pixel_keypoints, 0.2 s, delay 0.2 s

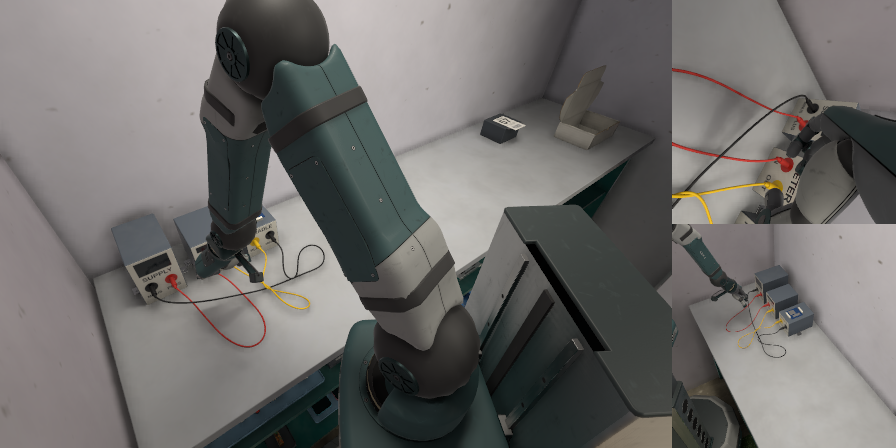R -243 99 815, 16 19 97, -93 35 9, 26, tips 17 19 107, 16 75 108, 7 44 74. Base. Camera 758, 1 -75 -66

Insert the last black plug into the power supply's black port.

R388555491422553494400561495t499499500i500500500m500500499
